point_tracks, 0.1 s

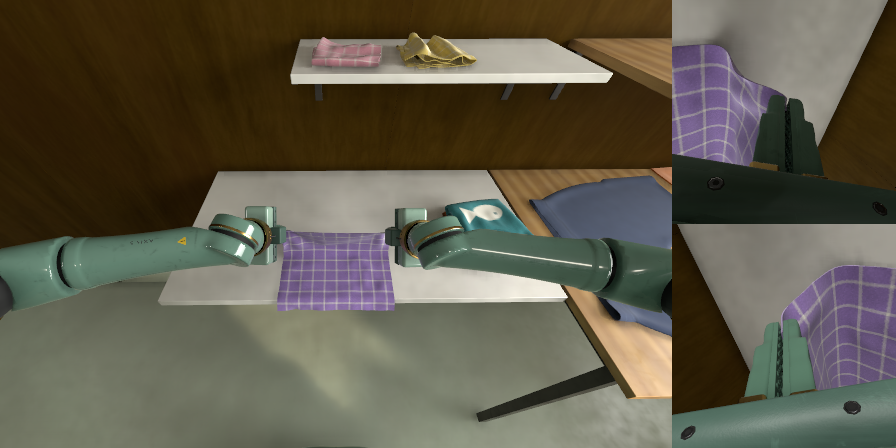R 131 20 617, -14 -5 99, 1 100 5, 2. L -134 16 620, 13 -5 99, 0 -100 -5, 2. Base. Head 0 48. Camera 1347, 0 -67 -74
0: (414.3, 237.0, 0.499)
1: (391.8, 227.1, 0.617)
2: (391.7, 236.6, 0.618)
10: (255.3, 235.0, 0.501)
11: (277.3, 225.3, 0.620)
12: (277.4, 234.8, 0.621)
base: (0.000, 0.000, 0.000)
head: (0.002, 0.836)

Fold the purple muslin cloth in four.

0: (414.5, 237.9, 0.498)
1: (391.9, 228.0, 0.616)
2: (391.8, 236.7, 0.617)
10: (255.1, 236.0, 0.500)
11: (277.2, 225.5, 0.618)
12: (277.3, 236.0, 0.620)
